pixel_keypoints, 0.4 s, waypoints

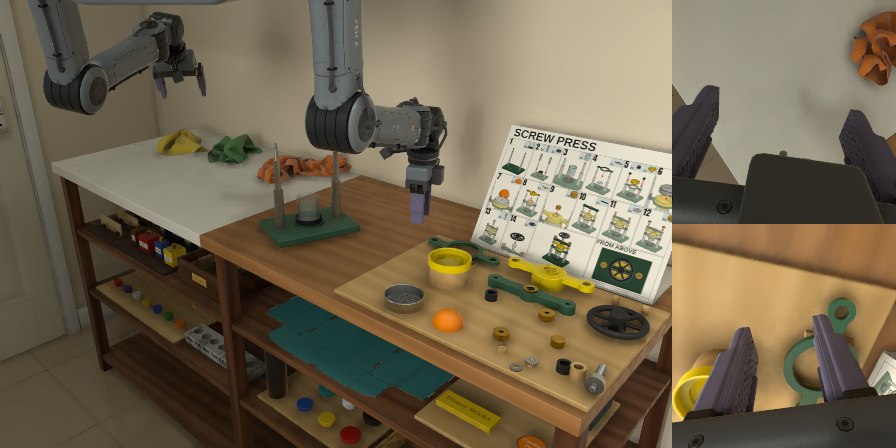R 189 -23 1380, 1 92 40, 37 -38 85, 43. L -408 -357 1650, -1 53 85, 100 -7 5, 94. Base. Camera 648, -2 -92 -40

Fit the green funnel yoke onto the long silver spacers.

R624445482617528486623514480 L338249500 B500500500
